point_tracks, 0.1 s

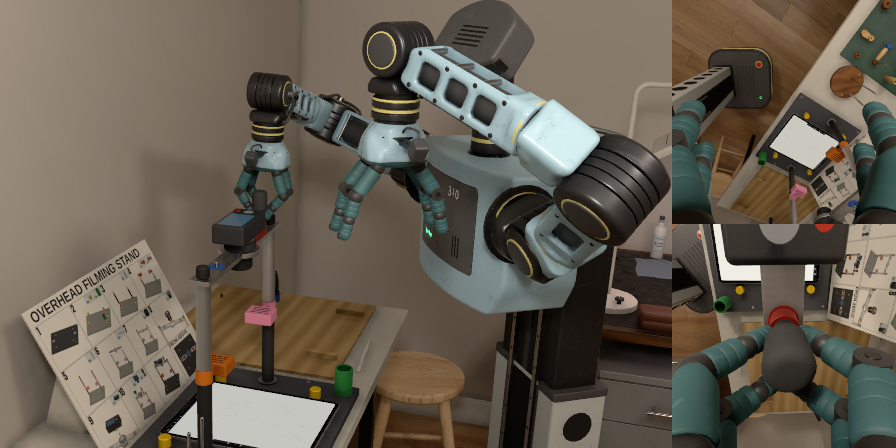R -135 -27 1536, -7 95 29, -96 -15 23, 12, tips 19 -13 129, 19 15 131, -19 5 127, -19 -6 127. L 69 -2 1061, -3 95 30, -96 6 -29, 112, tips 19 66 131, 19 -66 131, -19 -66 131, -19 66 131. Base. Camera 820, 4 -96 -29
0: (266.1, 145.8, 1.501)
1: (271.0, 210.0, 1.532)
2: (254.7, 207.6, 1.540)
3: (0.019, -0.013, 0.129)
4: (0.019, 0.015, 0.131)
5: (-0.019, 0.005, 0.127)
6: (-0.019, -0.006, 0.127)
10: (393.2, 130.0, 1.025)
11: (339.5, 224.6, 1.042)
12: (435.1, 218.9, 1.080)
13: (0.019, 0.066, 0.131)
14: (0.019, -0.066, 0.131)
15: (-0.019, -0.066, 0.131)
16: (-0.019, 0.066, 0.131)
base: (0.000, 0.000, 0.000)

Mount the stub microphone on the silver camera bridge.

0: (266.7, 143.0, 1.501)
1: (272.9, 207.5, 1.531)
2: (253.9, 204.7, 1.540)
3: (0.019, -0.017, 0.129)
4: (0.019, 0.019, 0.130)
5: (-0.019, 0.009, 0.127)
6: (-0.019, -0.010, 0.127)
10: (393.7, 130.1, 1.025)
11: (339.9, 224.6, 1.042)
12: (435.5, 219.1, 1.080)
